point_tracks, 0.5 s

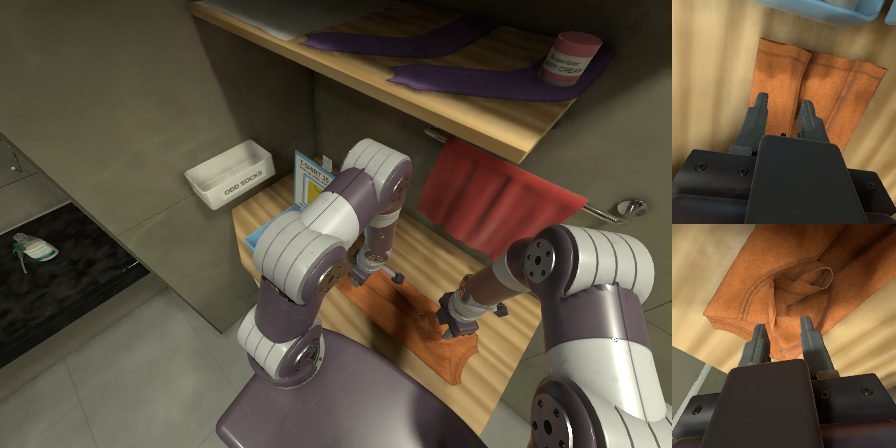R 296 278 741, 0 62 79, -15 -78 61, 35. L 72 165 838, -12 51 85, 66 -60 45, 35. Base. Head 35 52. Camera 1702, 0 -61 -79
0: (460.2, 309.1, 0.647)
1: (448.3, 336.1, 0.724)
2: (440.3, 315.5, 0.758)
10: (367.2, 261.8, 0.735)
11: (364.1, 270.7, 0.850)
12: (353.0, 283.1, 0.826)
base: (0.000, 0.000, 0.000)
head: (0.610, 0.909)

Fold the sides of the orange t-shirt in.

0: (454.7, 312.2, 0.656)
1: (445.3, 337.8, 0.734)
2: (434.0, 318.4, 0.766)
10: (367.3, 261.8, 0.735)
11: (364.1, 270.8, 0.850)
12: (353.1, 283.1, 0.826)
